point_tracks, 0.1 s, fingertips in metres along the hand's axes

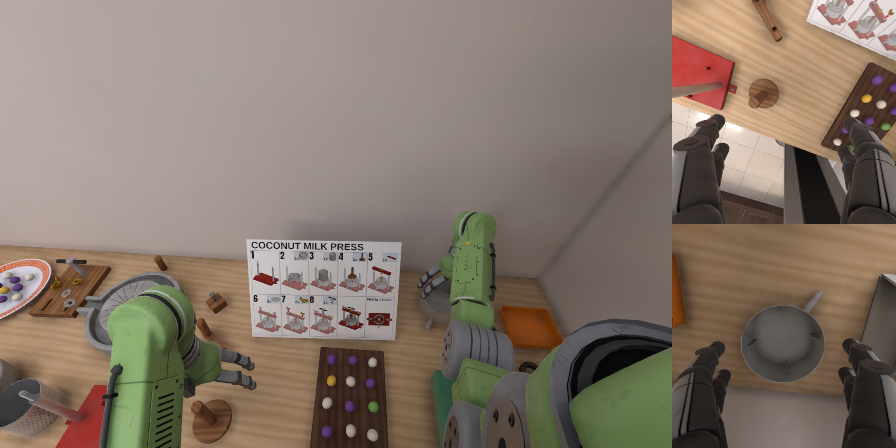R 330 192 868, 0 72 69, -100 4 -4, 126, tips 18 -74 147, 18 74 147, -18 74 147, -18 -74 147. L -238 309 553, 0 72 69, 96 -20 21, 126, tips 18 74 147, 18 -74 147, -18 -74 147, -18 74 147. Base. Camera 842, 0 -72 -69
0: (457.6, 262.3, 0.785)
1: (469.8, 286.3, 0.871)
2: (421.6, 288.7, 0.865)
3 thumb: (0.018, -0.074, 0.147)
4 index: (0.018, 0.074, 0.147)
5 middle: (-0.018, 0.074, 0.147)
6 ring: (-0.018, -0.074, 0.147)
10: (187.5, 360.7, 0.470)
11: (248.8, 373.9, 0.569)
12: (168.2, 398.3, 0.538)
13 thumb: (0.018, 0.074, 0.147)
14 index: (0.018, -0.074, 0.147)
15 middle: (-0.018, -0.074, 0.147)
16 ring: (-0.018, 0.074, 0.147)
base: (0.000, 0.000, 0.000)

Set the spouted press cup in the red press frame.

0: (455.5, 268.1, 0.802)
1: (467.7, 291.2, 0.889)
2: (420.4, 293.5, 0.883)
10: (187.3, 360.8, 0.470)
11: (248.8, 373.9, 0.569)
12: (168.2, 398.4, 0.538)
